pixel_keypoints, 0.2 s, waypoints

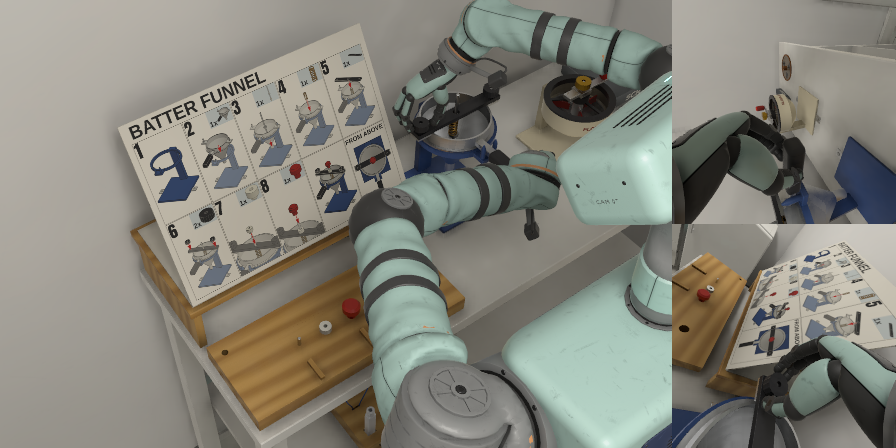R 142 -169 1487, 2 66 75, -98 15 -10, 29, tips 12 19 104, 20 61 106, 5 60 106. L 292 -85 1457, -39 3 92, -82 44 -37, 18, tips 12 -24 104, 17 -55 105, 4 -55 105. Base. Camera 1230, -1 -66 -75

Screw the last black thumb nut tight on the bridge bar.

R587261500591345500575349501t500507499i500493499m500495500 L722410500672425502682417498t501477491i500518494m500509497 B500500499
